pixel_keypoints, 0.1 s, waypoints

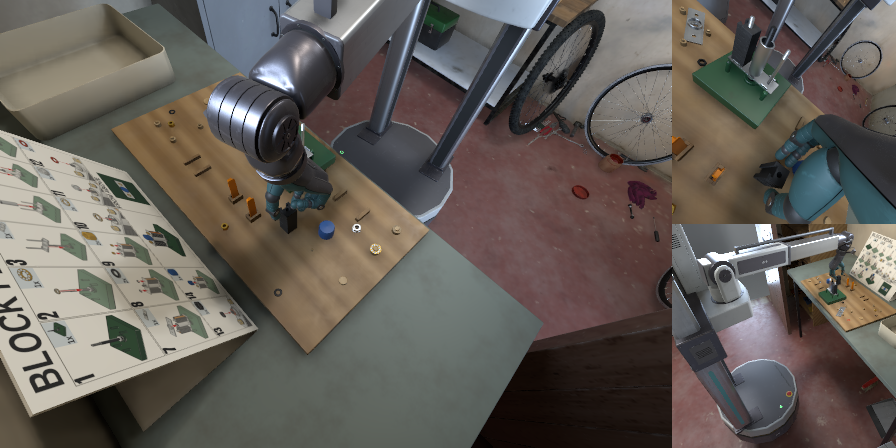R -81 -28 519, -31 64 70, 64 -40 65, 37, tips 15 22 122, 24 73 123, 6 73 123, -9 31 79, -18 32 70. Base. Camera 1325, 11 -49 -86

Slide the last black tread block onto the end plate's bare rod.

R468399526440488526463472518t500500500r500500499l500500500 B500500500
